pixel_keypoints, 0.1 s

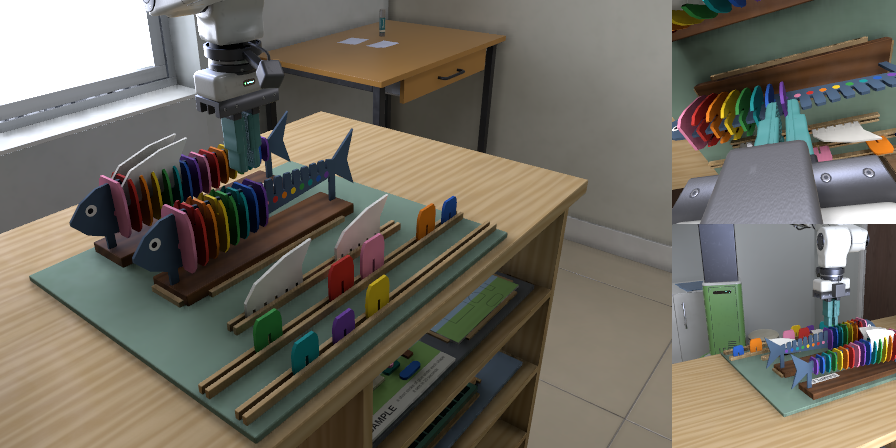R -121 -86 834, 3 88 48, 69 -36 63, 10. Camera 1259, -2 -88 -48

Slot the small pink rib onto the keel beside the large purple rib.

R405262492400403491427392494
